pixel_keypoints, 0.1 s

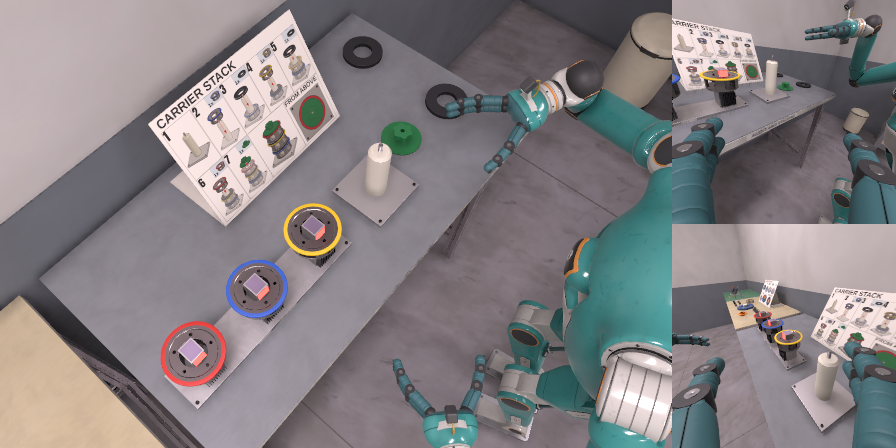R 262 -169 1038, -89 45 5, -38 -81 44, 126, tips 0 -75 146, 12 74 147, -12 74 147. L 186 257 973, -4 -75 66, 99 -9 -5, 126, tips 0 75 145, 12 -74 147, -12 -74 147. Base. Camera 1130, 0 -46 -89

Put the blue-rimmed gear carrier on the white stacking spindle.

R690325500 L613811500 B496487506
